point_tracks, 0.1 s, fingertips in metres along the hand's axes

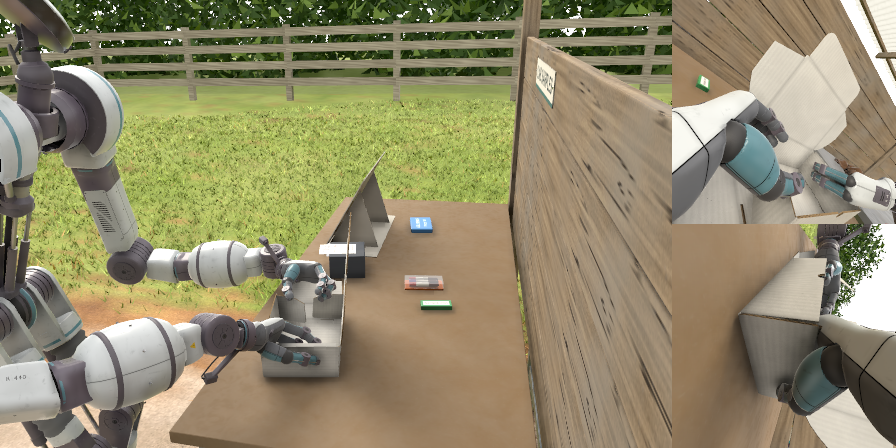R -52 296 1250, 88 46 12, 5 -35 94, 4, tips 19 47 151, 30 72 153, 6 71 152. L -82 183 1458, -3 50 -86, -97 19 14, 57, tips 29 -23 153, 30 -99 155, 8 -101 155. Base. Camera 758, -3 -94 -34
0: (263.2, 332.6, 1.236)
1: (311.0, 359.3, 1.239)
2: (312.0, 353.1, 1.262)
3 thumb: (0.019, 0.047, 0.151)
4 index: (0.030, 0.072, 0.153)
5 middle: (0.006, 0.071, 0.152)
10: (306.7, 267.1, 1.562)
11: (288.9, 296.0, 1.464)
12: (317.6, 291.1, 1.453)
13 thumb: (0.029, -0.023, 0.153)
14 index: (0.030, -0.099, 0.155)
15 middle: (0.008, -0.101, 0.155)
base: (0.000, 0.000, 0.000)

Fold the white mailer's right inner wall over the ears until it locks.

0: (264.7, 337.4, 1.246)
1: (311.9, 363.7, 1.252)
2: (312.7, 358.6, 1.271)
3 thumb: (0.025, 0.075, 0.139)
4 index: (0.030, 0.057, 0.146)
5 middle: (0.006, 0.064, 0.149)
10: (307.1, 269.8, 1.565)
11: (288.5, 298.8, 1.467)
12: (318.7, 293.9, 1.456)
13 thumb: (0.021, -0.018, 0.153)
15 middle: (0.005, -0.099, 0.155)
